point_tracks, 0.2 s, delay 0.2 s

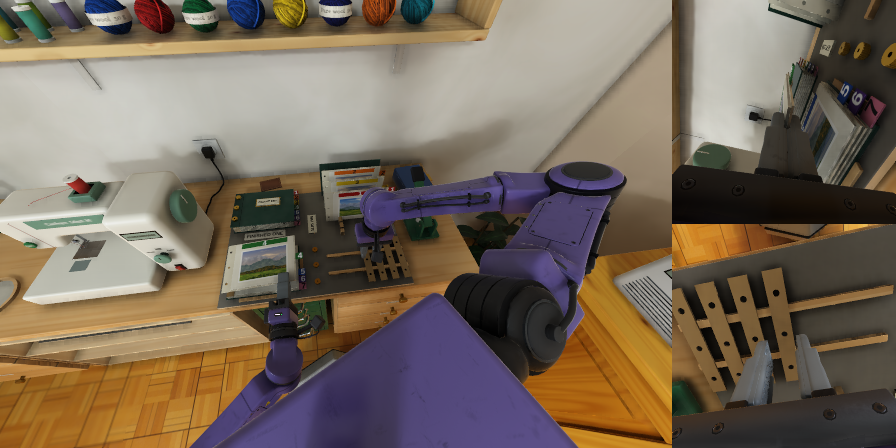R 100 84 676, 0 59 81, -99 11 -8, 27. L -142 148 613, -13 -80 58, 9 58 81, 4. Base. Head -31 54. Camera 1423, 0 -59 -81
0: (373.7, 227.8, 0.580)
1: (375.8, 249.8, 0.678)
2: (360.6, 251.6, 0.674)
10: (283.2, 323.8, 0.543)
11: (284.5, 278.8, 0.623)
12: (282.1, 275.5, 0.604)
base: (0.000, 0.000, 0.000)
head: (-0.546, 0.939)

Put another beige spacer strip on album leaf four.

0: (373.5, 229.8, 0.585)
1: (375.5, 251.2, 0.683)
2: (360.4, 253.0, 0.680)
10: (283.2, 323.8, 0.543)
11: (284.3, 278.5, 0.621)
12: (282.2, 275.7, 0.605)
